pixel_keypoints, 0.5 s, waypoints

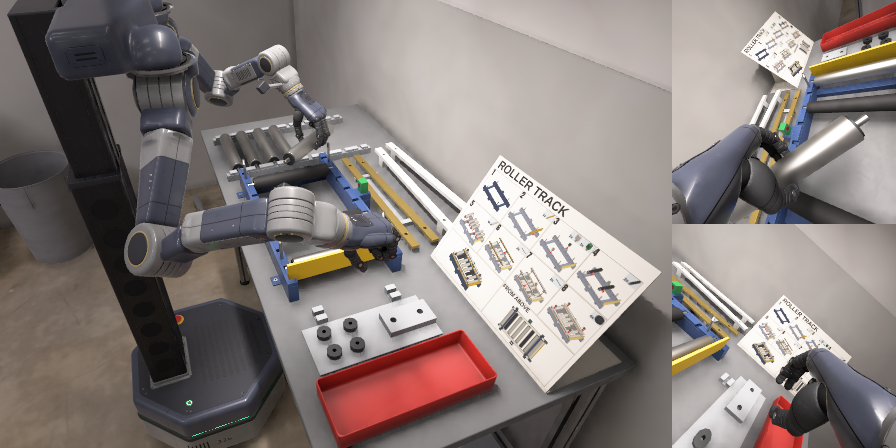R 67 63 836, 22 68 70, 82 -51 24, 30, tips 15 24 124, 24 69 126, 6 69 125, -10 40 65, -21 39 59. L -73 -231 1301, -1 81 58, -90 -27 36, 33, tips 15 -22 124, 24 -70 125, 6 -71 125, -10 -42 56, -22 -41 51. Base. Camera 794, -1 -79 -61

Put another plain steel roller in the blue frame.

R524481500526560501546541499t500500500i500500500r500500500l500501499 L482364371481427379490435370t502473492i498514497m499514495r500500500l501501501 B500500500
